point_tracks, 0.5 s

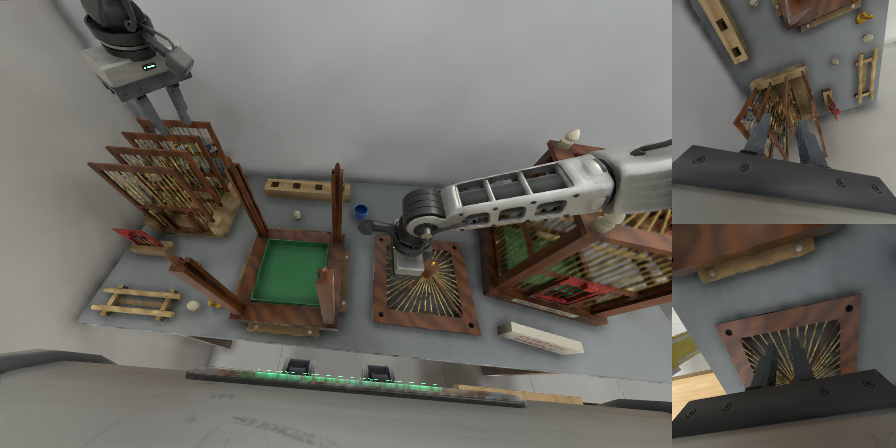R 136 103 519, 0 58 82, 9 -81 57, 20. L -304 -190 416, -18 47 87, -62 63 -47, 36. Base. Head 4 55. Camera 549, 0 -58 -82
0: (407.5, 241.1, 0.421)
1: (394.4, 275.7, 0.508)
2: (393.4, 259.7, 0.530)
10: (132.3, 46.7, 0.312)
11: (156.8, 127.4, 0.403)
12: (185.4, 114.7, 0.429)
base: (0.000, 0.000, 0.000)
head: (0.070, 0.958)

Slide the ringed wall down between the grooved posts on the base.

0: (407.6, 241.0, 0.421)
1: (394.4, 275.6, 0.508)
2: (393.4, 259.7, 0.531)
10: (167.9, 52.2, 0.412)
11: (165.7, 113.1, 0.488)
12: (180.8, 100.8, 0.520)
